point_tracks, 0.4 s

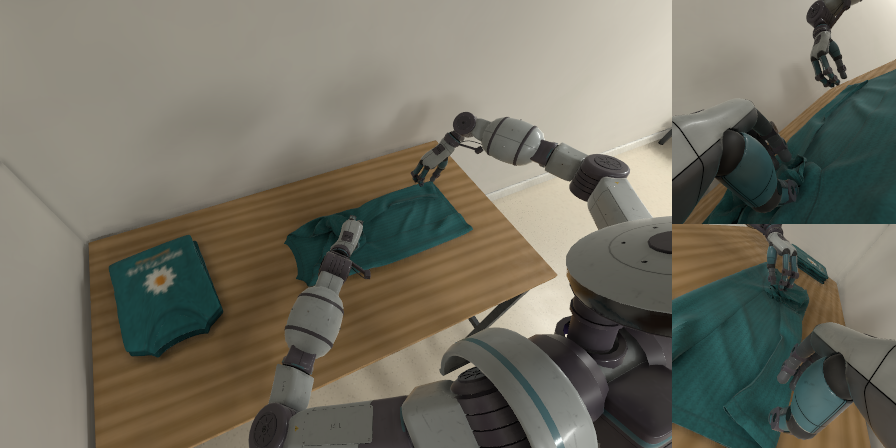R 365 -178 1395, -5 60 80, -92 28 -27, 36, tips 21 30 153, 30 86 154, 6 86 154. L 67 41 1259, 11 7 99, -22 97 -5, 26, tips 22 -34 153, 30 -82 154, 6 -80 155. Base. Camera 1080, 3 -59 -81
0: (434.4, 156.2, 1.300)
1: (431.9, 177.0, 1.403)
2: (420.0, 180.4, 1.388)
3: (0.021, 0.030, 0.153)
4: (0.030, 0.086, 0.154)
5: (0.006, 0.086, 0.154)
10: (351.4, 232.8, 1.140)
11: (352.0, 240.5, 1.258)
12: (354.7, 228.1, 1.261)
13: (0.022, -0.034, 0.153)
14: (0.030, -0.082, 0.154)
15: (0.006, -0.080, 0.155)
base: (0.000, 0.000, 0.000)

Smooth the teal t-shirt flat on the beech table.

3: (0.021, 0.029, 0.153)
5: (0.006, 0.085, 0.154)
10: (351.6, 232.6, 1.143)
11: (352.1, 240.1, 1.260)
12: (354.1, 231.1, 1.263)
13: (0.022, -0.041, 0.153)
14: (0.030, -0.075, 0.154)
15: (0.006, -0.072, 0.155)
